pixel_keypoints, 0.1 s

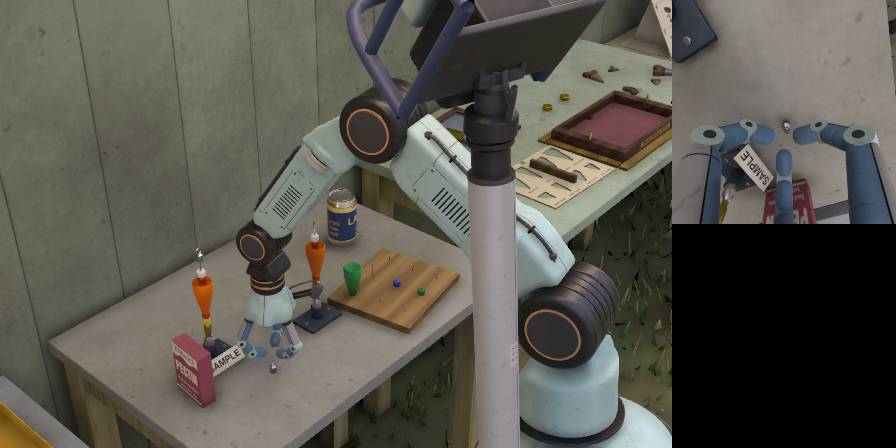R -116 236 1683, 2 85 52, -15 52 -84, 23, tips 0 -20 132, 17 10 132, -16 10 133. Base. Camera 1119, -2 -85 -52

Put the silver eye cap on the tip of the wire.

R433613500439680502433704499t500500500i500500500m500500500 B500500500
